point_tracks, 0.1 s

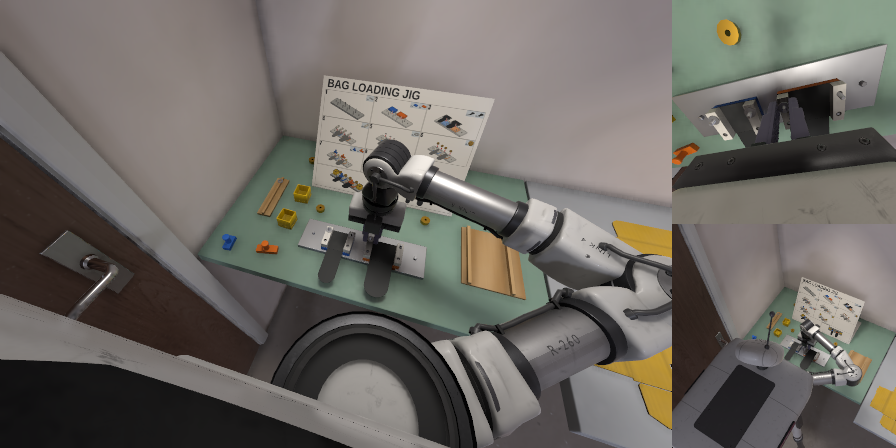R 85 32 600, -1 60 80, 96 24 -17, 15. Base. Camera 1376, 0 -59 -81
0: (377.2, 203.6, 0.504)
1: (363.2, 234.4, 0.603)
2: (377.2, 237.9, 0.597)
base: (0.000, 0.000, 0.000)

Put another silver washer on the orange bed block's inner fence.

0: (377.1, 204.6, 0.507)
1: (366.1, 235.8, 0.605)
2: (374.1, 237.9, 0.601)
